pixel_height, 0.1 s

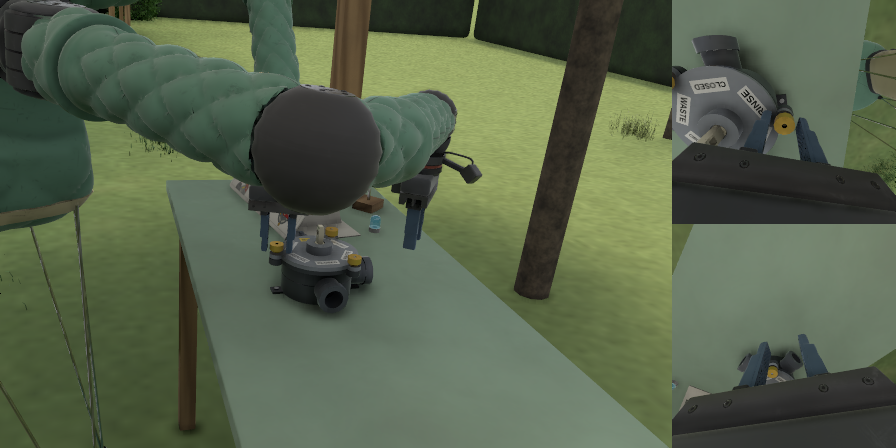R 170 413 1044, 0 100 0, -29 0 -96, 40. L -67 496 1152, 0 100 1, -100 0 2, 36. Base. Camera 596, 3 36 93, 100 -9 0

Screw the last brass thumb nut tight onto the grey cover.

R412236182 L276244099500534500485
